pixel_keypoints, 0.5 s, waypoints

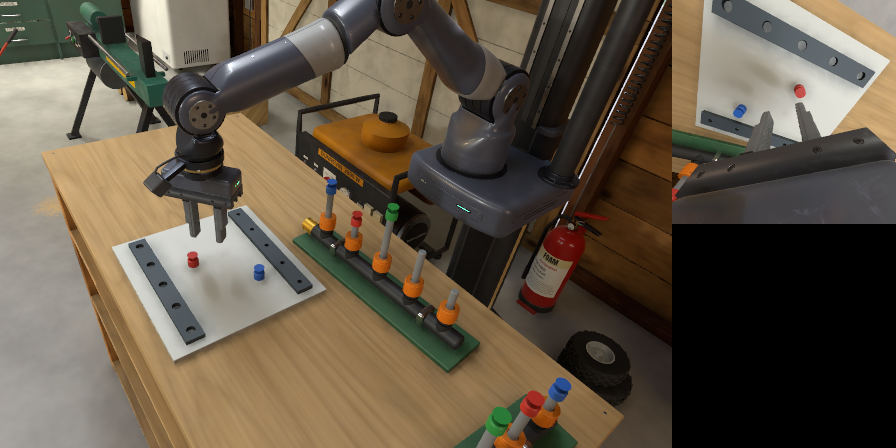R -213 12 764, -9 79 61, -97 -20 12, 35. Base. Camera 577, 10 -79 -60

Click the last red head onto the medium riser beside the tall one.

R346435525369529522340519521 B500500500
